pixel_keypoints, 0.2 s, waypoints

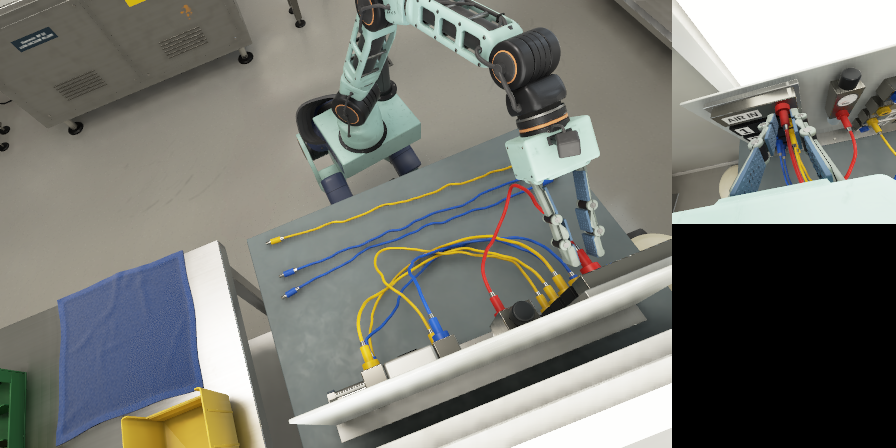R 358 33 609, 38 91 18, -92 38 0, 25. Camera 934, -19 -43 -88

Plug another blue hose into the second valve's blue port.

R718419500756522500725542500
